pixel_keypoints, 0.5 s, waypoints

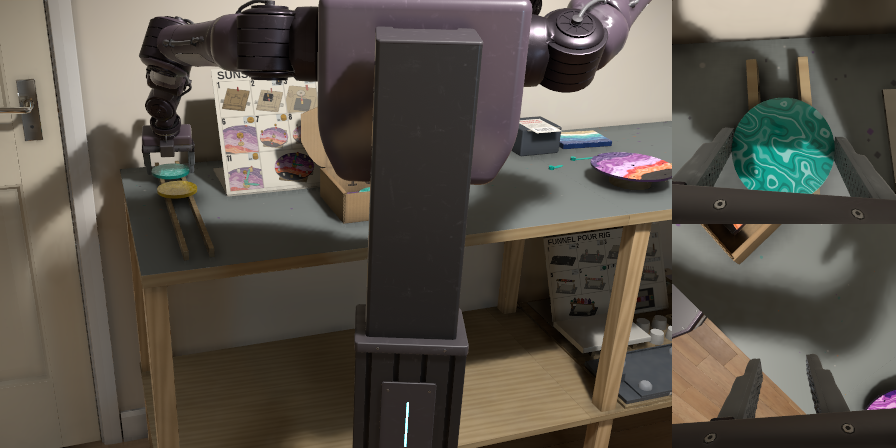R 370 -262 1688, -1 87 50, 30 -47 83, 39. L -402 -136 1911, -8 66 75, 99 -5 15, 89. Base. Camera 695, 2 -91 -41

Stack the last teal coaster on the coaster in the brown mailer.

R677235500669324500672310500 L331335488356391488313392489 B500500500
